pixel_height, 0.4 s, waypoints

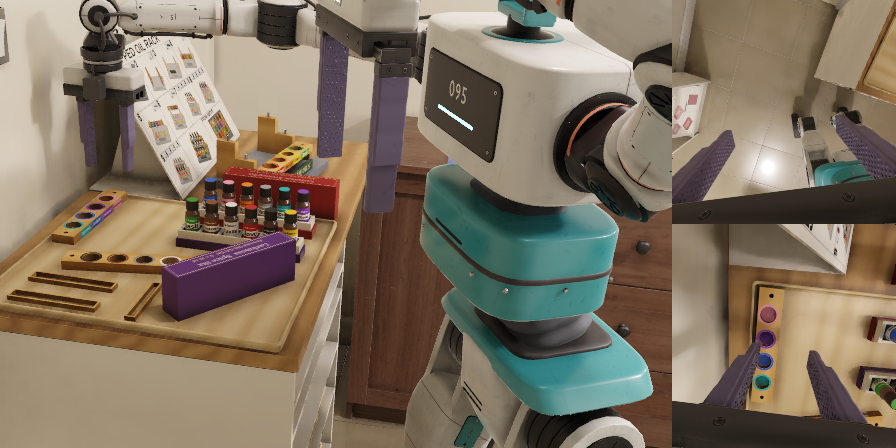R -370 519 1378, 1 100 0, 97 -1 -22, 60. L 31 263 713, 0 100 0, -31 0 95, 128. Base. Camera 631, 2 41 91, 100 -6 0

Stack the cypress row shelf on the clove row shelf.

R088169102501498501500 L352168368500500500500 B500500500
